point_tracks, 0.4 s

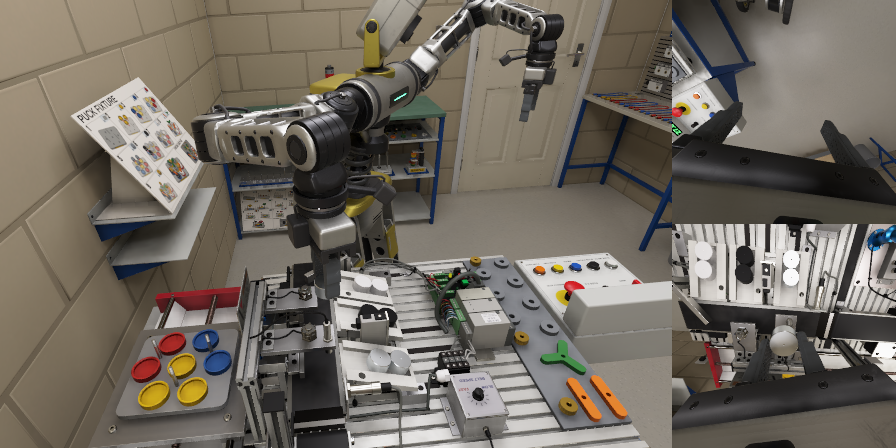R -14 81 560, 4 85 52, 38 47 -79, 37. L 539 -317 1078, 4 85 53, 53 -47 71, 110. Base. Camera 1485, -4 -85 -53
0: (320.8, 206.9, 0.497)
1: (318.5, 267.8, 0.583)
2: (332.6, 290.6, 0.538)
10: (537.2, 64.6, 1.015)
11: (530.8, 104.4, 1.125)
12: (522.9, 116.4, 1.032)
base: (0.000, 0.000, 0.000)

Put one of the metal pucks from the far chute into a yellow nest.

0: (239.4, 208.3, 0.496)
1: (246.6, 271.3, 0.576)
2: (261.1, 288.5, 0.543)
10: (537.1, 64.5, 1.015)
11: (530.8, 104.4, 1.125)
12: (522.8, 116.4, 1.032)
